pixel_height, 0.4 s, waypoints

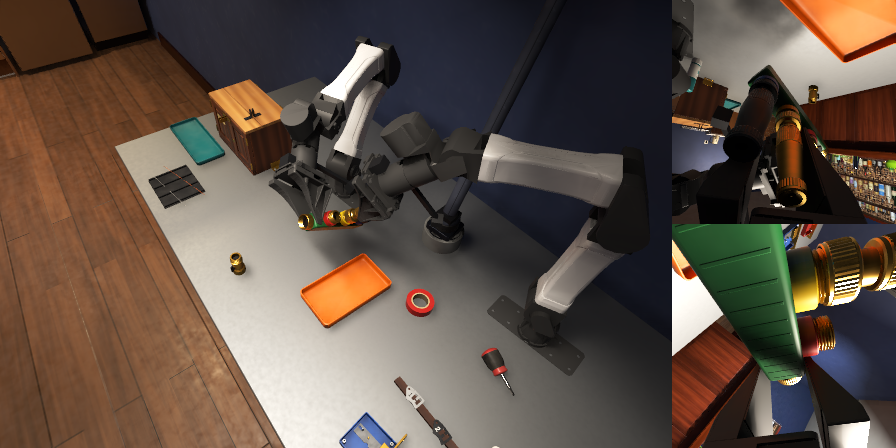R -44 609 546, -8 30 -95, 70 -66 -27, 36. L 65 603 567, -69 68 26, -37 -2 -93, 37. Camera 807, 0 75 66, 100 0 0

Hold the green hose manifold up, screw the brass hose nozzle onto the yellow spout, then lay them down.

R312220198500500500490 L363208211560441479499
